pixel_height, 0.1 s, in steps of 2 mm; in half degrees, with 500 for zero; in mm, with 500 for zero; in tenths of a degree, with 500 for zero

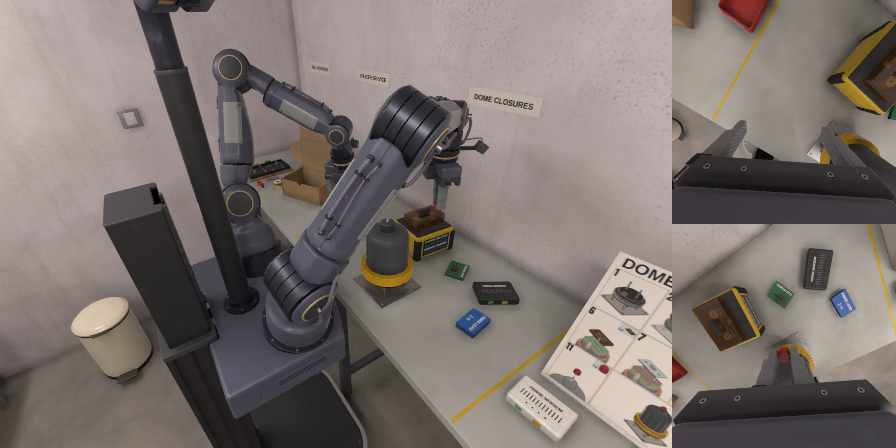R 242 434 750, 1 100 0, 11 0 -99, 17. L 6 495 921, 7 99 11, 86 0 -52, 106. Base. Camera 1548, -4 54 84, 100 7 0

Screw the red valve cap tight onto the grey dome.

R420193571500449500484 L347196527 B500500500
